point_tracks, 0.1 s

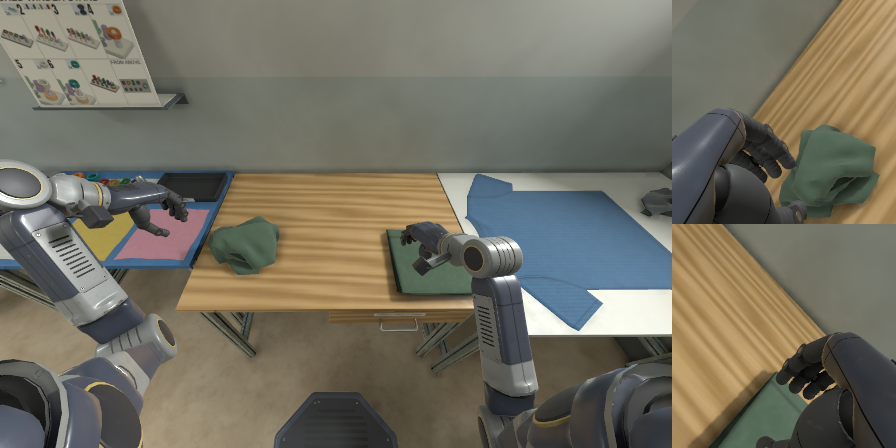R 200 74 631, -6 52 85, -30 -82 49, 50, tips 15 14 124, 21 79 126, 4 79 125, -12 80 122, -28 82 109. L -364 0 533, 4 59 80, -42 74 -52, 30, tips 14 -25 124, 21 -69 125, 4 -69 125, -13 -70 122, -28 -72 109. Base. Head 0 49. Camera 866, 0 -66 -75
0: (428.4, 228.0, 0.529)
1: (416.9, 263.0, 0.614)
2: (404.9, 239.7, 0.649)
3: (0.015, 0.014, 0.124)
4: (0.021, 0.079, 0.126)
5: (0.004, 0.079, 0.125)
6: (-0.012, 0.080, 0.122)
7: (-0.028, 0.082, 0.109)
10: (132.9, 184.0, 0.437)
11: (162.6, 231.4, 0.520)
12: (180.0, 215.0, 0.546)
13: (0.014, -0.025, 0.124)
14: (0.021, -0.069, 0.125)
15: (0.004, -0.069, 0.125)
16: (-0.013, -0.070, 0.122)
17: (-0.028, -0.072, 0.109)
base: (0.000, 0.000, 0.000)
head: (0.002, 0.852)

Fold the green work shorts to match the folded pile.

0: (428.2, 227.9, 0.530)
1: (416.9, 263.0, 0.615)
2: (404.8, 239.6, 0.649)
3: (0.015, 0.014, 0.125)
4: (0.021, 0.080, 0.126)
5: (0.004, 0.080, 0.126)
6: (-0.013, 0.079, 0.122)
10: (133.0, 184.0, 0.437)
11: (162.7, 231.4, 0.521)
12: (180.1, 214.9, 0.547)
13: (0.015, -0.024, 0.124)
base: (0.034, 0.047, 0.003)
head: (0.001, 0.852)
